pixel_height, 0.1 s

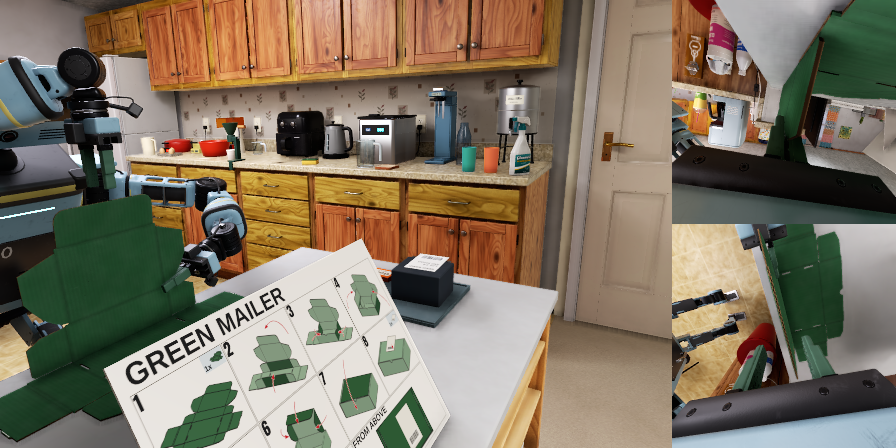R -462 132 893, 0 100 -1, 83 0 -55, 50. L -402 390 986, -51 27 -82, 84 -3 -54, 2. Base. Camera 469, -1 25 97, 100 3 0

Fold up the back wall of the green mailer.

R101189321500500500500 L165285079500500500498 B500500500
